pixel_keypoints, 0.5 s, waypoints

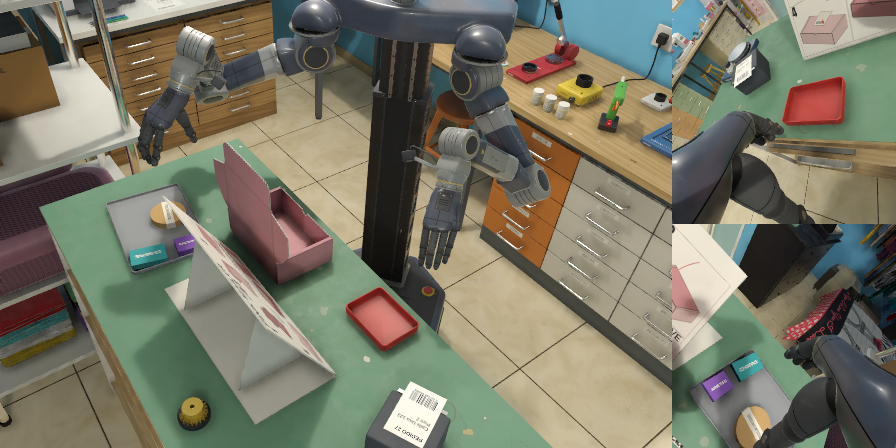R -373 -172 1391, -2 74 67, -64 50 -58, 96, tips 15 -12 123, 21 106 124, 4 106 125, -13 107 122, -28 104 102. L 212 47 1372, -3 74 67, 31 -63 71, 96, tips 15 12 123, 21 -106 124, 4 -106 125, -13 -107 122, -28 -104 102. Base. Camera 1068, 3 -74 -67

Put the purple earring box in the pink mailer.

R331332511 L598481511 B500500500
